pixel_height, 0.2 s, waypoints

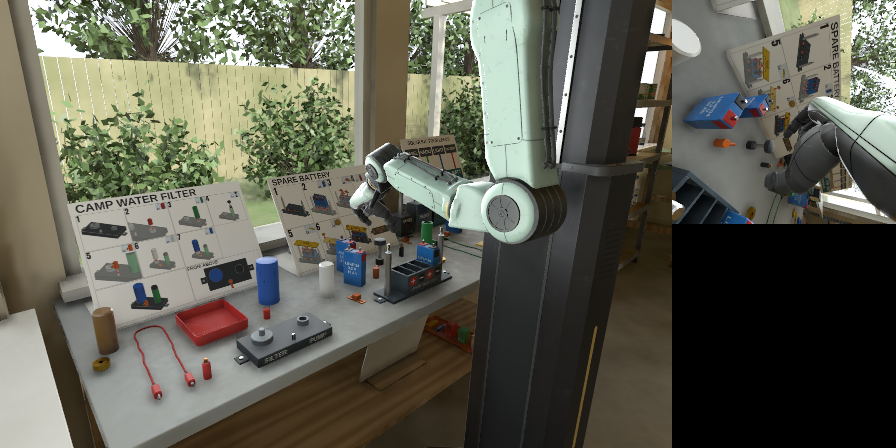R 116 326 1094, 45 79 42, -68 0 73, 47, tips 20 11 149, 20 101 150, 8 52 89, -13 48 80. Base. Camera 481, 0 28 96, 100 1 0

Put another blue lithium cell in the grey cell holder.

R361222155500499500501t500500500i500500500m500500500r500500499 B500500500
